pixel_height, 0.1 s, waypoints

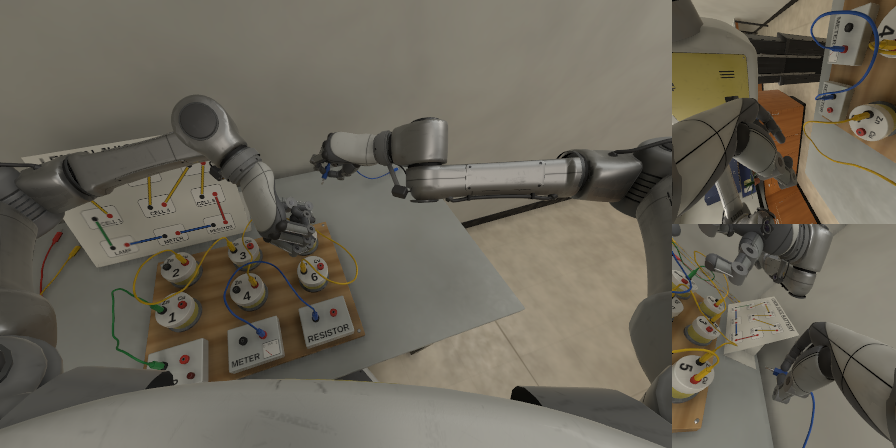R -23 394 437, -40 84 35, -89 -46 8, 0, tips 18 40 122, 19 61 123, 7 49 68, -11 46 61. L -42 369 255, 75 65 15, -8 -13 99, 12, tips 16 -30 122, 18 -71 124, 7 -47 80, -11 -43 72. Base. Camera 617, 0 81 59, 100 0 0

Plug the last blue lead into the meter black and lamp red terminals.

R349178228516480499500t500506498i501493497m500500501r500500500 L324224241505502500499t500499500i500501500m500500500r500500500 B500500500
